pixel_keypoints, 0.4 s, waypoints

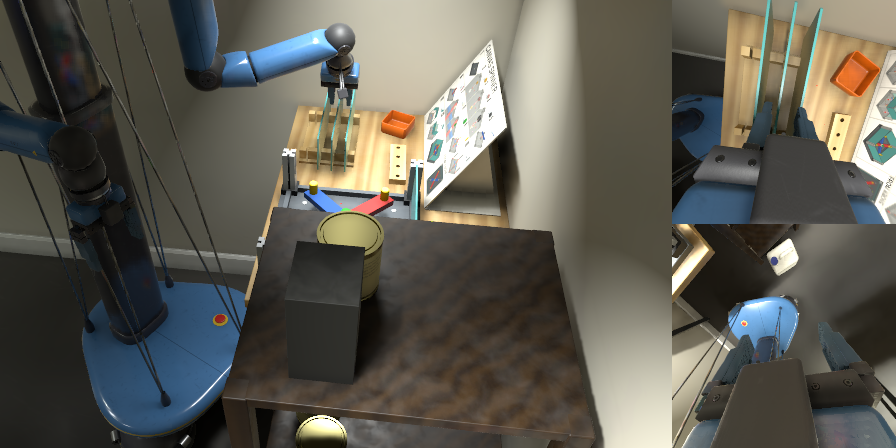R -423 45 1184, 10 78 62, -55 57 -62, 94. L 12 -336 1657, 2 44 90, 99 9 -7, 34. Base. Camera 1043, 2 -73 -69

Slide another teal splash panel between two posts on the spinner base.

R259458500 L501267509511312509492310509
